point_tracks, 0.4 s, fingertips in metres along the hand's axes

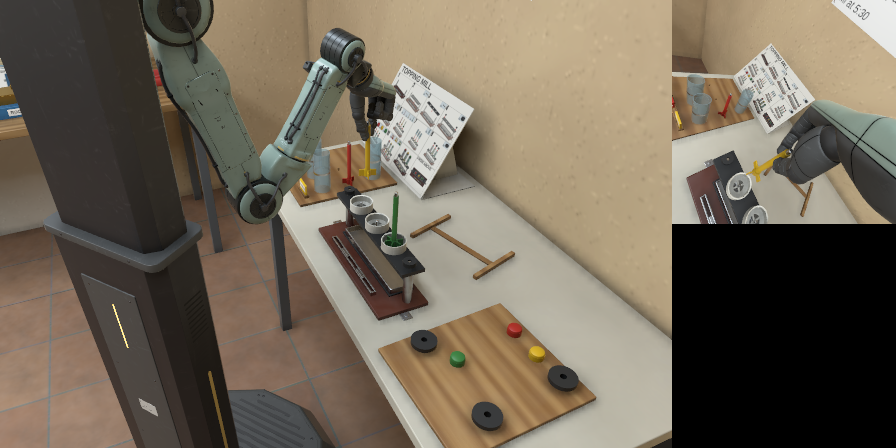R 77 -220 1303, 3 81 59, 60 -48 64, 0, tips 19 42 148, 22 67 150, 8 54 76, -13 52 67. Base. Camera 898, -2 -82 -58
0: (368.2, 81.1, 1.232)
1: (365.4, 131.4, 1.296)
2: (370.1, 128.3, 1.309)
3 thumb: (0.019, 0.042, 0.148)
4 index: (0.022, 0.067, 0.150)
5 middle: (0.008, 0.054, 0.076)
6 ring: (-0.013, 0.052, 0.067)
base: (0.000, 0.000, 0.000)

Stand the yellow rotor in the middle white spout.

0: (381.4, 103.7, 1.168)
1: (377.1, 155.5, 1.232)
2: (382.5, 152.2, 1.244)
3 thumb: (0.020, 0.054, 0.145)
4 index: (0.024, 0.054, 0.146)
